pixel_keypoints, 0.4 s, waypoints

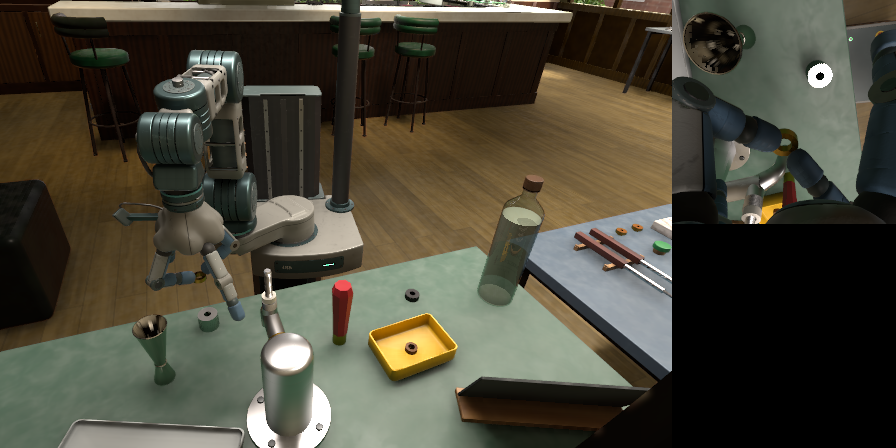R -235 102 692, -4 84 54, 66 -39 64, 14, tips 0 -16 127, 103 0 153, 0 17 127, -106 0 151. Base. Camera 1556, 4 -84 -55

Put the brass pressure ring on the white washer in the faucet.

R383472391387576407396566398t500501499i500500500m500497498r503500501 B500500500
